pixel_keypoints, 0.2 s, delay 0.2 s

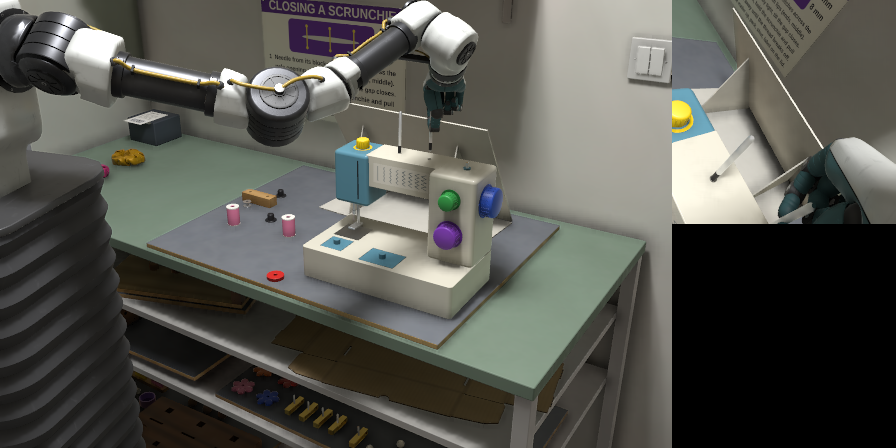R 182 -175 1451, 1 89 46, 6 -46 88, 0, tips 17 36 106, 19 53 108, 7 44 68, -10 41 61, -21 40 55. Base. Camera 1570, -2 -91 -42

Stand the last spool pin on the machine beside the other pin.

R597268500594365498594357502t500501499i500499499m500500500r500500500l500500500 B500500500
